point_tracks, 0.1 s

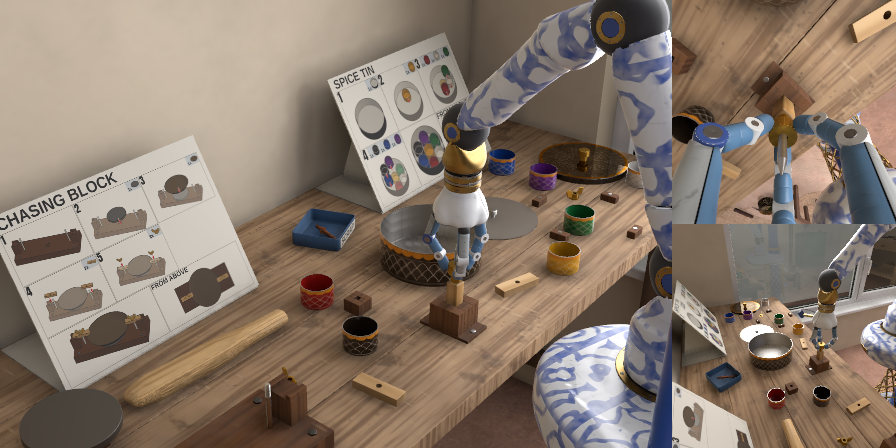R 202 69 1583, 1 87 48, 89 22 -41, 22, tips 0 -20 146, 16 10 146, -17 8 146. Base. Camera 941, -1 -88 -48
0: (460.1, 200.7, 1.524)
1: (444.1, 261.4, 1.591)
2: (468.0, 267.5, 1.574)
3: (0.000, -0.020, 0.146)
4: (0.016, 0.010, 0.146)
5: (-0.017, 0.008, 0.146)
base: (0.000, 0.000, 0.000)

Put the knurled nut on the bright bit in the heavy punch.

0: (459.9, 202.1, 1.525)
1: (442.5, 265.9, 1.583)
2: (469.2, 265.1, 1.584)
3: (0.000, -0.022, 0.146)
4: (0.018, 0.010, 0.146)
5: (-0.017, 0.010, 0.146)
